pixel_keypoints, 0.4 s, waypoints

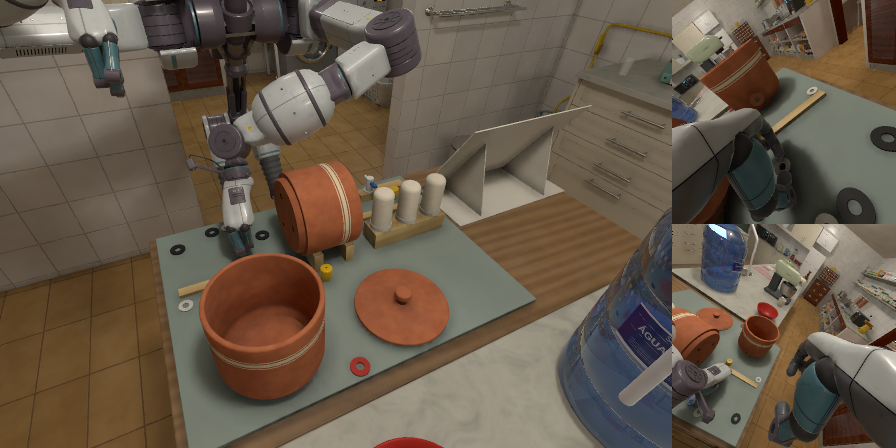R -398 -243 677, -2 77 64, 43 58 -69, 29, tips 24 24 133, 25 92 135, 9 54 93. L -232 57 915, -1 77 64, -31 -61 73, 12, tips 24 -34 134, 26 -78 135, 9 -56 81. Base. Camera 656, 2 -77 -64

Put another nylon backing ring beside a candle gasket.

R258191500283296497284307503t500500500i500500499m500500500 L398479505406531500407539510t500496498i500505498m500500500 B500500500
